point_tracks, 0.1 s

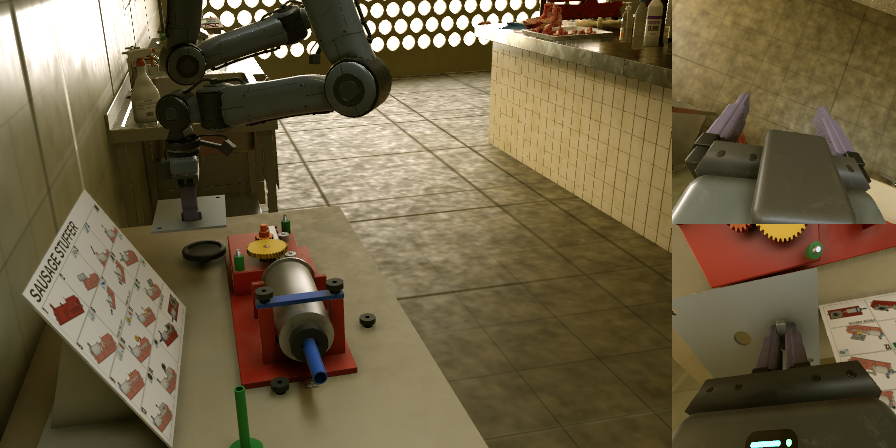R -291 -22 1373, 4 93 36, 17 35 -92, 12. L 74 -415 1851, 58 57 58, 41 41 -81, 94. Base. Camera 643, -4 -93 -37
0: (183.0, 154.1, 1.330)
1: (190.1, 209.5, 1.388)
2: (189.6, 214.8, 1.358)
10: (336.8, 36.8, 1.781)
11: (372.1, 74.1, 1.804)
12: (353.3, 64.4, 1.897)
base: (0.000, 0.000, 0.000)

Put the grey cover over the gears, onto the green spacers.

0: (208.2, 153.2, 1.327)
1: (214.4, 209.5, 1.381)
2: (214.5, 212.9, 1.362)
10: (336.8, 36.7, 1.781)
11: (372.1, 74.1, 1.804)
12: (353.3, 64.4, 1.897)
